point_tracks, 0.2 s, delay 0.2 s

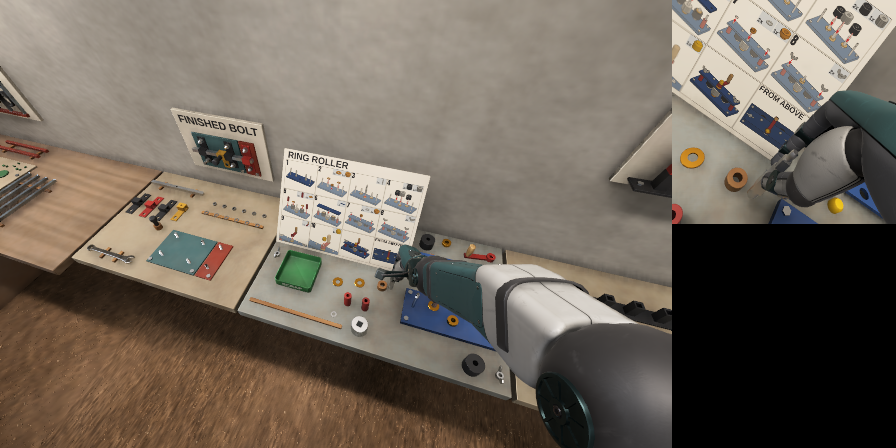R 152 130 763, -20 60 78, 26 -73 63, 0, tips 15 36 124, 16 57 125, 7 44 68. Base. Head 66 49. Camera 773, 0 -66 -76
0: (412.5, 248.7, 0.670)
1: (393.3, 276.6, 0.756)
2: (394.3, 270.1, 0.769)
3: (0.015, 0.036, 0.124)
4: (0.016, 0.057, 0.125)
5: (0.007, 0.044, 0.068)
base: (0.000, 0.000, 0.000)
head: (1.150, 0.856)

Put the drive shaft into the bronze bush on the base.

0: (448.3, 276.9, 0.614)
1: (422.7, 302.3, 0.703)
2: (424.3, 295.0, 0.716)
3: (0.016, 0.048, 0.120)
4: (0.018, 0.046, 0.121)
5: (0.007, 0.044, 0.063)
head: (1.148, 0.856)
